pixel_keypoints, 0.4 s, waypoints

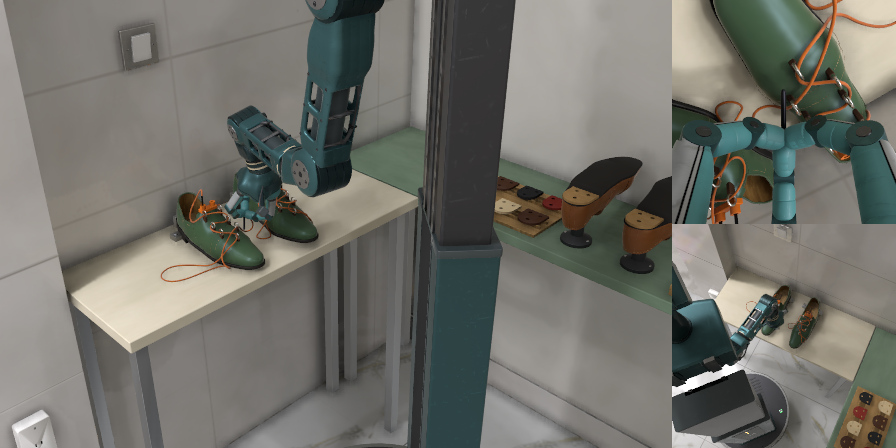R -206 -21 1759, -37 62 69, -86 -52 0, 0, tips 0 -7 138, 7 4 138, -7 4 136. Base. Camera 934, -1 -87 -49

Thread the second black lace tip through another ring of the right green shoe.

R406440495391481504386466505t500509494i490494492m508495494 B500500500
